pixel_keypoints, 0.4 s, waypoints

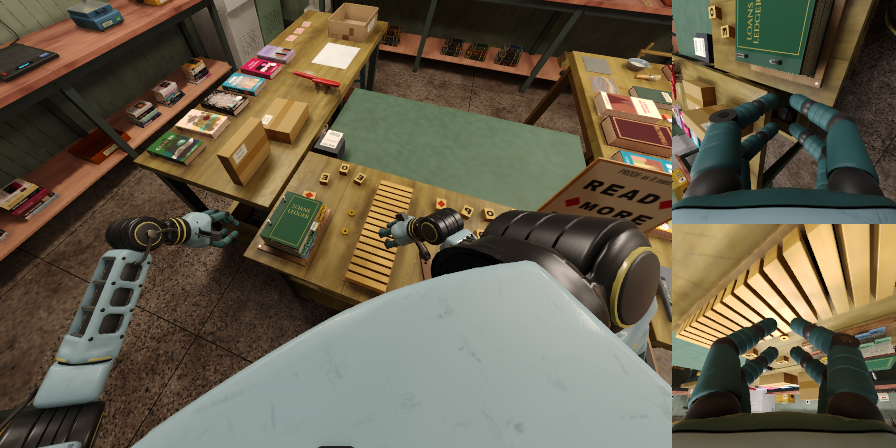R 166 29 697, -28 11 95, -81 50 -29, 13, tips 19 -14 131, 19 14 131, -19 15 131, -19 -15 131. L -301 10 629, 33 -4 94, -14 99 9, 11, tips 19 13 131, 19 -14 131, -19 -14 131, -19 14 131. Base. Head -30 60. Camera 739, 0 -50 -87

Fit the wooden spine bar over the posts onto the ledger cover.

R609523446595542445582544452t500500500i500500500m500500500r500500500 L352509499391515500393494499t500500500i500500500m500500500r500500500 B500500500 E502500
